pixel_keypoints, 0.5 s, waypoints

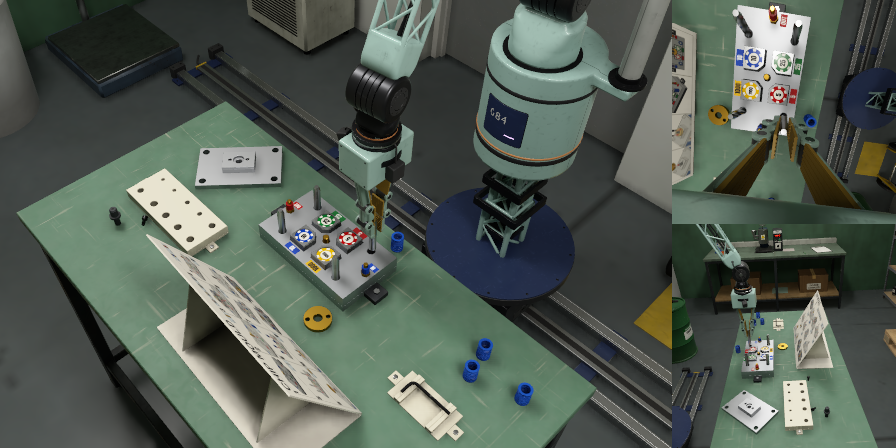R 76 -2 1421, 1 66 75, 74 -51 44, 15. Base. Camera 1198, -1 -66 -75

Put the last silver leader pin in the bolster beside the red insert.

R537445507532508509538501504 B500500500
